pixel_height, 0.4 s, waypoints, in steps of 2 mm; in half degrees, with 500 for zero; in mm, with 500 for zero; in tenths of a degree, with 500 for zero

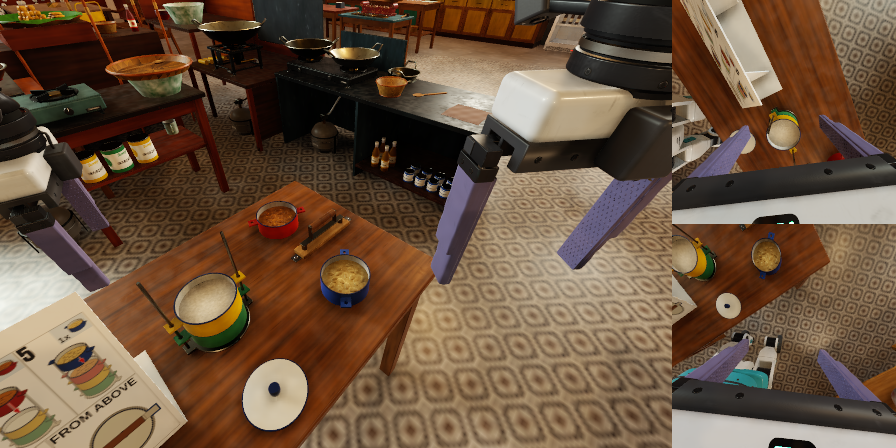R 172 215 182, 0 100 0, 99 0 13, 128. L -365 321 294, 0 100 0, -51 0 86, 128. Base. Camera 1359, 0 68 74, 100 0 0

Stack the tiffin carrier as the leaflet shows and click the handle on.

R510259572 L095248519499500500500 B532503630
